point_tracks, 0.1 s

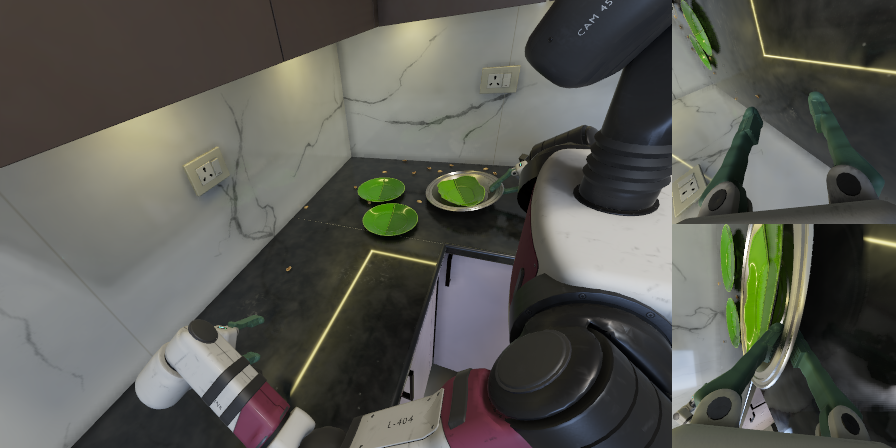R 551 -118 1040, -67 39 63, 65 71 26, 2. L -173 240 624, 31 12 94, -9 99 -9, 60. Camera 642, -15 -80 -58
0: (531.3, 172.0, 0.964)
1: (492.1, 186.7, 1.037)
2: (495.4, 191.4, 1.043)
10: (211.9, 355.3, 0.511)
11: (249.7, 357.8, 0.620)
12: (254.2, 318.5, 0.628)

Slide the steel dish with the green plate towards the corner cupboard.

0: (519.9, 169.9, 0.987)
1: (482.5, 182.0, 1.070)
2: (485.3, 186.4, 1.075)
10: (211.7, 355.6, 0.511)
11: (249.6, 358.1, 0.620)
12: (254.0, 318.8, 0.628)
